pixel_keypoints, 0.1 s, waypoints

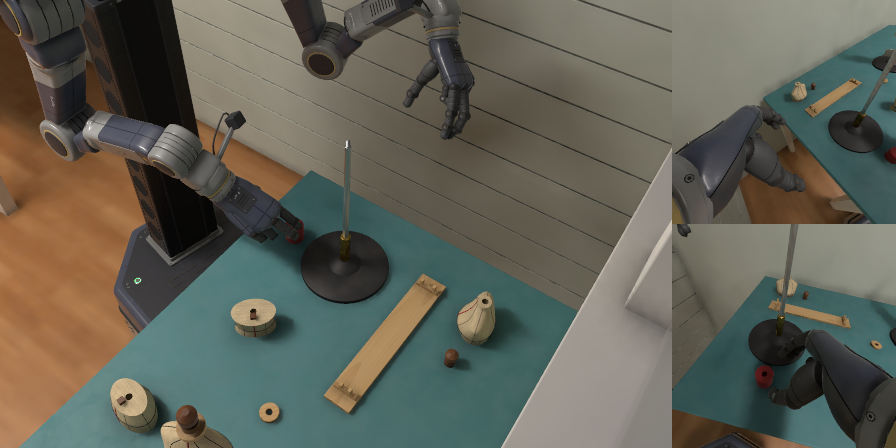R -101 -7 1196, 30 30 90, 75 51 -42, 51, tips 14 14 124, 23 80 126, 6 80 125, -10 40 66, -22 39 60. L 168 -196 1197, -34 78 52, -61 -61 51, 92, tips 15 7 124, 23 -100 125, 7 -100 125, -10 -40 66, -21 -39 60. Base. Camera 989, 1 -64 -77

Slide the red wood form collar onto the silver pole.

R425466523438484520463511522t500500500i500500500m500500500r500500500l500500500 L620250500569314501613365499t501501500i500500500m500499500r500500499l500500500 B500501500
